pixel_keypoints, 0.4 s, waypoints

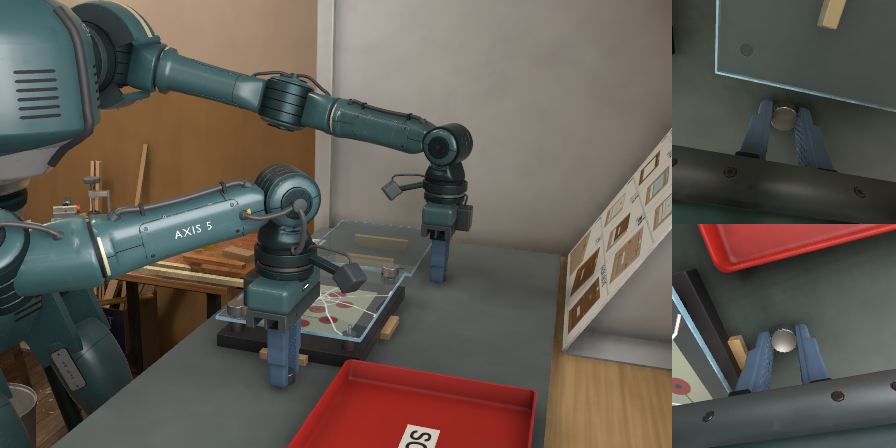R -60 168 853, -3 96 29, -31 27 -91, 24. L 167 77 1190, -3 96 29, 31 -26 91, 24. Base. Camera 431, 2 -96 -28

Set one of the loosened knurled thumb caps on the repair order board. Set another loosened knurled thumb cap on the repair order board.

R449574501456702508437735493 L606466501604564506597581495 B500500500
